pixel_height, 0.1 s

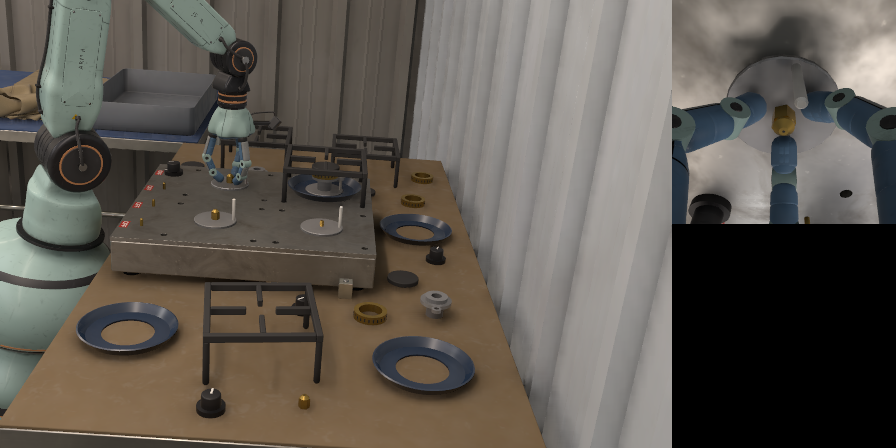R -184 558 1625, 0 100 0, -30 0 -95, 26, tips 0 -21 146, 19 10 147, -18 11 146. Base. Camera 659, 3 37 93, 100 -7 0

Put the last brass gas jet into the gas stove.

R230164124500499500515t500493500i507505500m494504500 B500500500
